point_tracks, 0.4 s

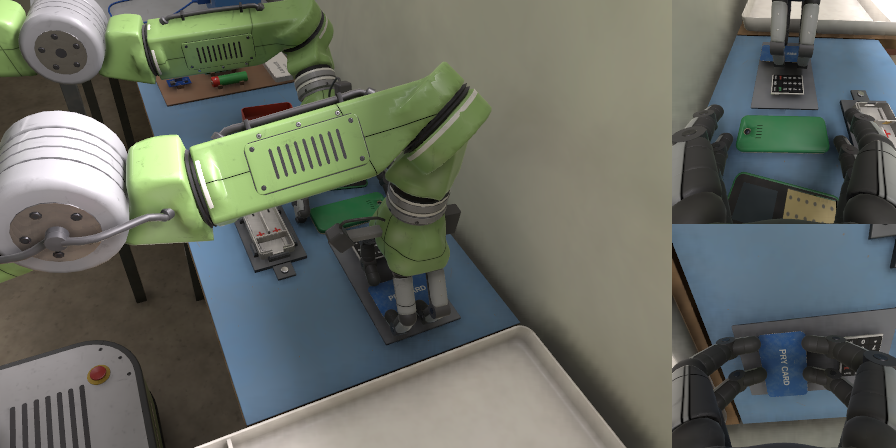R 70 88 633, -6 71 70, -32 -68 66, 39, tips 18 -30 131, 18 25 131, -18 27 130, -18 -27 131. L 20 -35 727, 28 96 -8, -92 24 -32, 126, tips 18 74 146, 18 -74 146, -18 -70 148, -18 69 148. Base. Camera 513, 5 -71 -71
0: (409.6, 225.5, 0.549)
1: (403.8, 316.1, 0.614)
2: (384.6, 278.3, 0.653)
3: (0.018, -0.030, 0.131)
4: (0.018, 0.025, 0.131)
5: (-0.018, 0.027, 0.130)
6: (-0.018, -0.027, 0.131)
10: (324.9, 115.1, 0.737)
11: (299.5, 209.7, 0.704)
12: (396.2, 185.4, 0.750)
13: (0.018, 0.074, 0.146)
14: (0.018, -0.074, 0.146)
15: (-0.018, -0.070, 0.148)
16: (-0.018, 0.069, 0.148)
base: (0.000, 0.000, 0.000)

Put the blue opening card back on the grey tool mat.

0: (409.7, 225.4, 0.549)
1: (401.3, 311.1, 0.618)
2: (386.9, 282.6, 0.648)
3: (0.018, -0.026, 0.130)
4: (0.018, 0.020, 0.128)
5: (-0.018, 0.020, 0.128)
6: (-0.018, -0.020, 0.129)
10: (325.2, 114.0, 0.736)
11: (299.7, 208.6, 0.702)
12: (396.5, 184.6, 0.749)
15: (-0.018, -0.075, 0.146)
16: (-0.018, 0.074, 0.146)
